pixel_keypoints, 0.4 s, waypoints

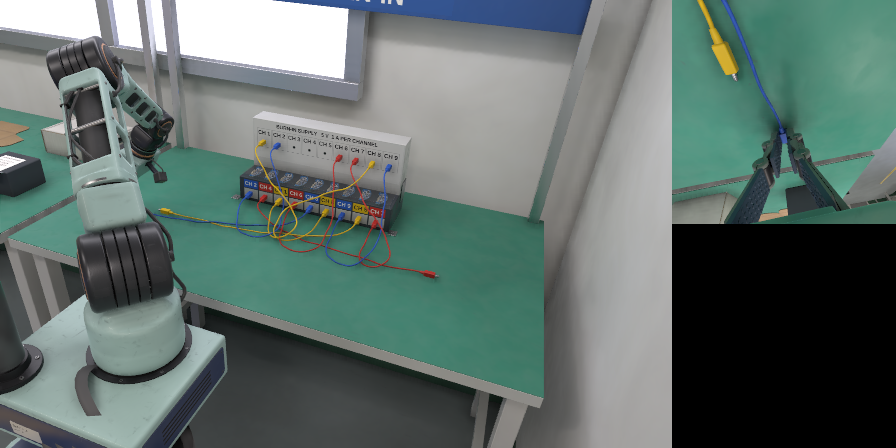R -574 -61 1324, -53 65 54, -27 48 -84, 11. Base. Camera 674, 6 -86 -50

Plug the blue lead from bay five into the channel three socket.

R301395473292442478286445485
